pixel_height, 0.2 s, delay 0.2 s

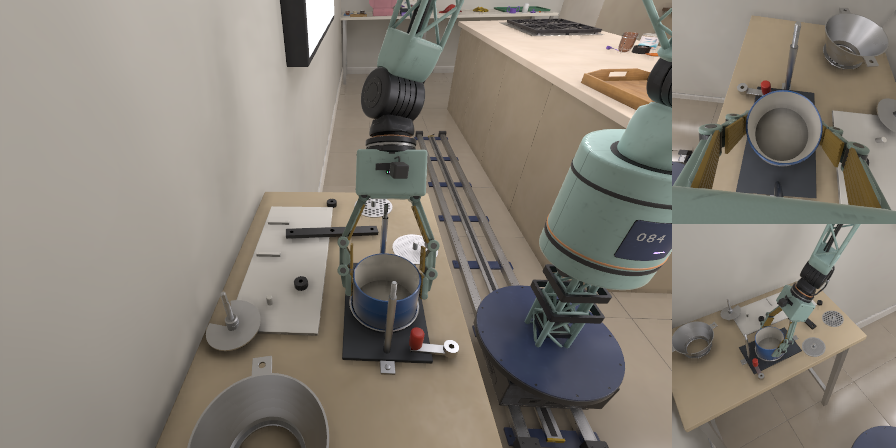R 79 465 425, -5 83 -56, -100 0 9, 119. Camera 527, -1 60 80, 100 2 0

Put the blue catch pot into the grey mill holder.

R385286058500500500487
